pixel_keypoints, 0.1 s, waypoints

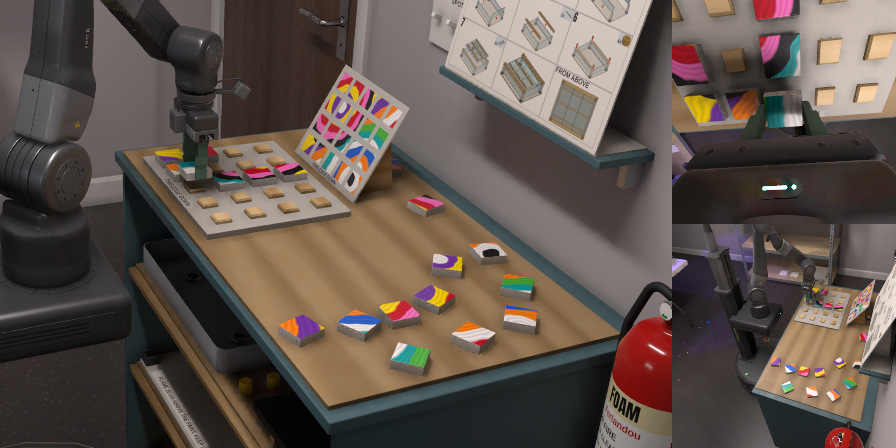R -260 -105 2030, -7 89 45, 46 43 -78, 49. Base. Camera 905, 7 -89 -45

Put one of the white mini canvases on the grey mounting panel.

R360332502353413500365432503 B501500500
